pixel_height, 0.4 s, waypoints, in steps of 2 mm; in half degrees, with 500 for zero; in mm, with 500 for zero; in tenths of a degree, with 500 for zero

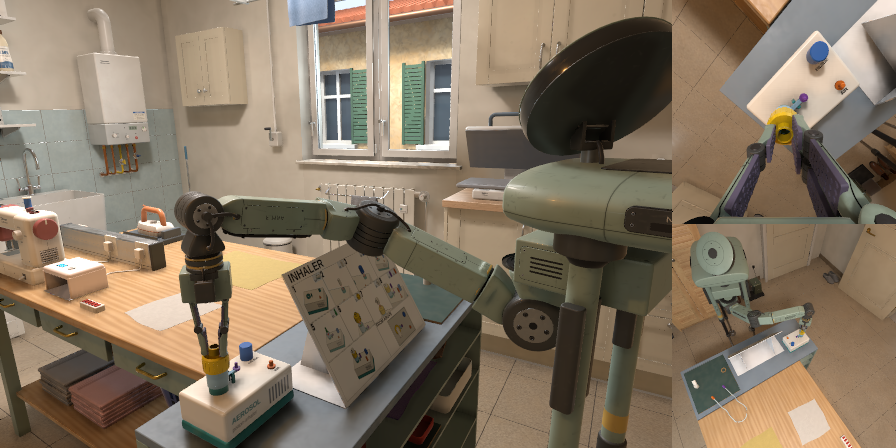R -238 400 736, 0 100 0, 98 0 19, 20. Base. Camera 1382, -1 24 97, 100 3 0

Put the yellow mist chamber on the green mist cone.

R213342491500586500480 B500500500
